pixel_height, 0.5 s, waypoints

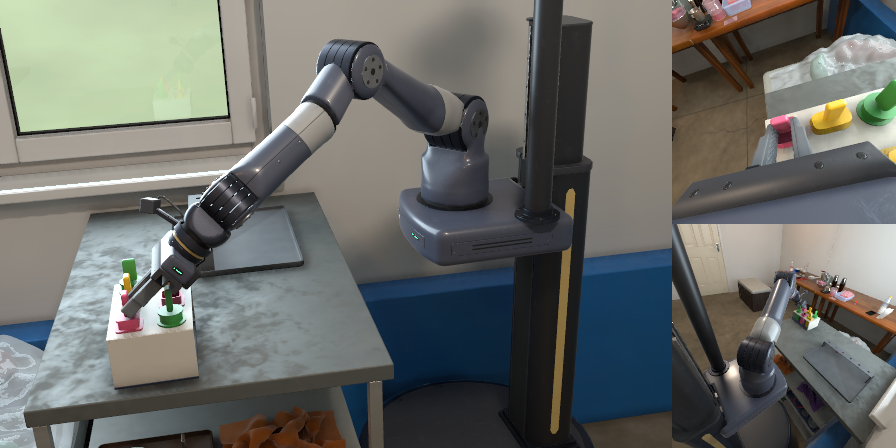R -345 552 1102, -73 67 -16, -20 1 98, 21. Base. Camera 683, -2 36 93, 100 4 0

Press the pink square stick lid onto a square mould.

R130303131500500500512 B500500500
